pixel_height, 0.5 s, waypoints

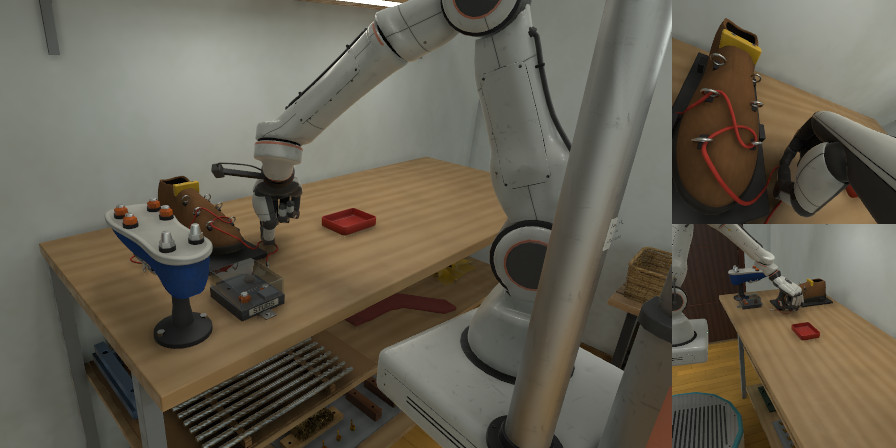R -139 438 956, 0 100 0, -16 0 99, 0, tips 24 58 155, 26 75 158, 9 63 92, -14 60 82, -31 59 74. Base. Camera 445, 2 37 93, 100 -4 0

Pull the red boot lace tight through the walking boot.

R266241008500500500504t500490499i499510500m499498513r500498510l501497510 B500500500
